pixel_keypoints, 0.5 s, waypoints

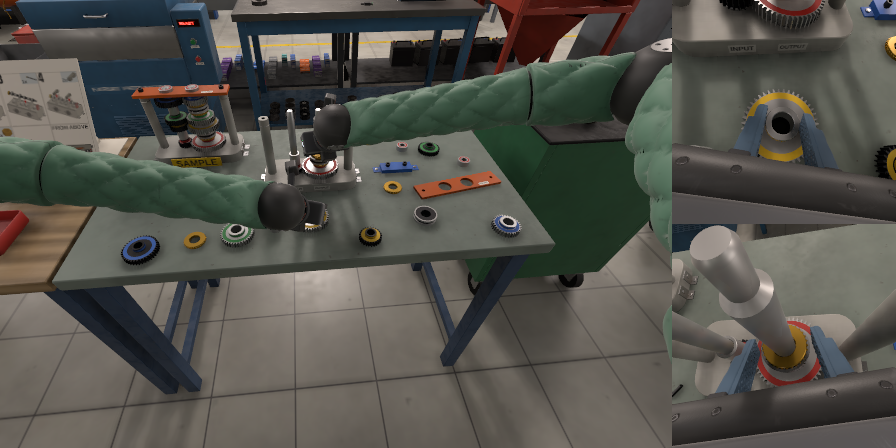R -42 -195 859, -19 0 98, 96 -19 19, 59. L -63 -30 786, 18 0 98, 97 18 -17, 37. Base. Head -6 45. Camera 576, 0 -69 -72

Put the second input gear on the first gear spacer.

R509394409481414419512406423 L459477498483482500464477497
